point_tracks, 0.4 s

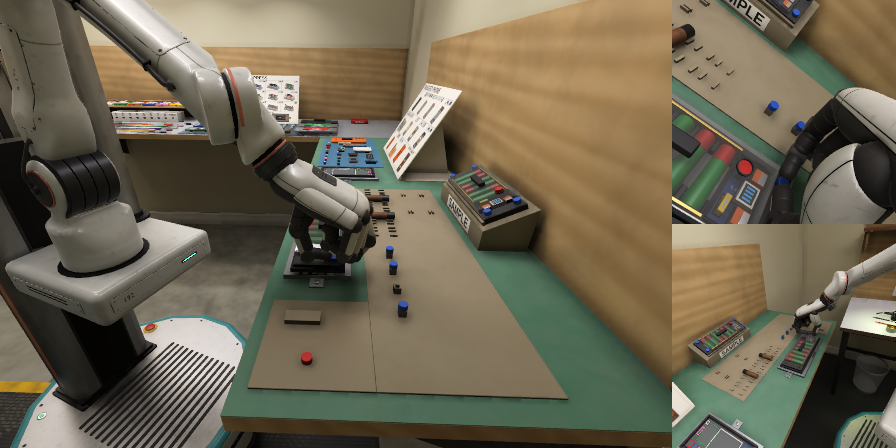R -2 69 522, 0 88 47, 100 0 0, 0, tips 25 51 153, 26 80 155, 9 64 89, -15 61 79, -31 59 73. Base. Camera 1143, 1 -89 -46
0: (333.6, 198.8, 0.466)
1: (328.1, 263.2, 0.522)
2: (339.7, 263.2, 0.522)
3: (0.025, 0.051, 0.153)
4: (0.026, 0.080, 0.155)
5: (0.009, 0.064, 0.089)
6: (-0.015, 0.061, 0.079)
7: (-0.031, 0.059, 0.073)
base: (0.000, 0.000, 0.000)

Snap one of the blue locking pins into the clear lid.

0: (334.5, 199.4, 0.468)
1: (327.9, 263.5, 0.523)
2: (339.5, 263.6, 0.524)
3: (0.028, 0.075, 0.142)
4: (0.031, 0.056, 0.142)
7: (-0.030, 0.059, 0.073)
